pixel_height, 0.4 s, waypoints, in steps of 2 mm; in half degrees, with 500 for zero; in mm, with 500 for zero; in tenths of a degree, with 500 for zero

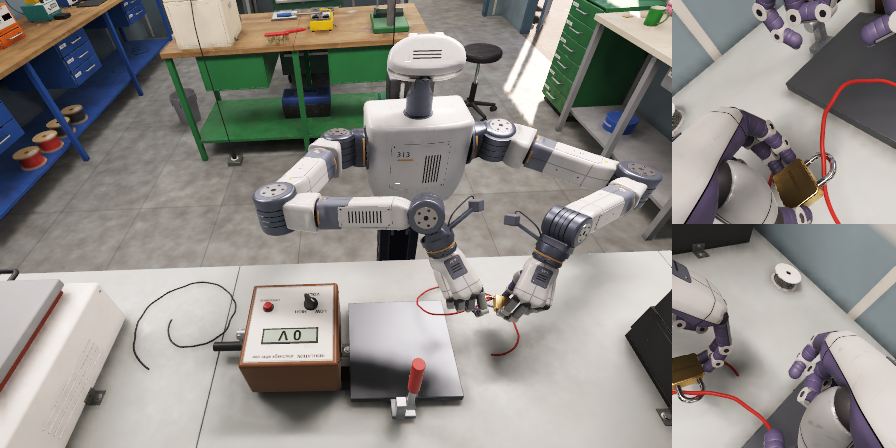R 235 683 448, 18 98 8, 38 0 -92, 33, tips 15 14 109, 15 80 110, 6 43 74, -10 40 66, -21 39 60. L 344 749 470, -22 97 10, 41 0 91, 36, tips 16 -14 125, 23 -68 124, 6 -63 126, -10 -43 56, -22 -42 51. Base. Camera 1717, -4 70 71, 100 6 0

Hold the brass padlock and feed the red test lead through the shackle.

R464295522500500500501t501500501i500501500m500500500r500500500l500500500 L504305485500500500485t497481496i500500500m499516493r500500499l501500500 B500500500
